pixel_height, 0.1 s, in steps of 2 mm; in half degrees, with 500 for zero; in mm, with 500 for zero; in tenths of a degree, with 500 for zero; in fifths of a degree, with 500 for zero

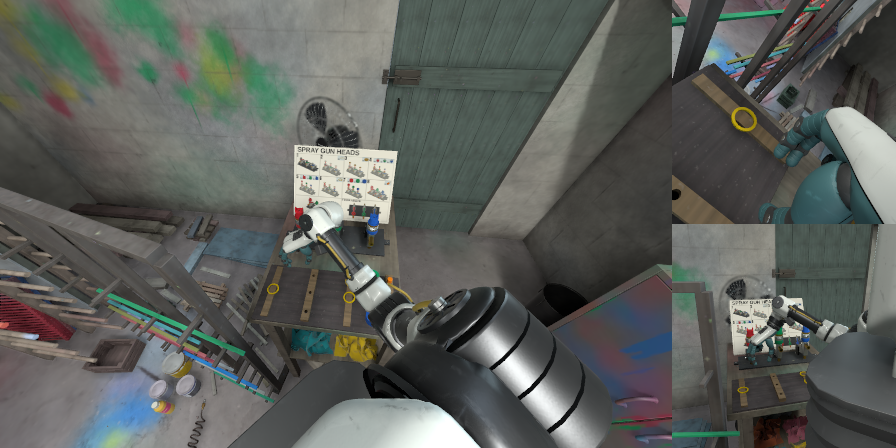R -126 636 447, 1 100 -1, -100 1 -3, 44, tips 15 18 124, 23 76 125, 6 76 125, -10 40 66, -21 39 59. Base. Head -40 45. Camera 1538, 0 71 70, 100 0 0

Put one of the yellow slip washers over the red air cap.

R283274435501509500499t500500500i500500500m500500500l501499499 B500500500
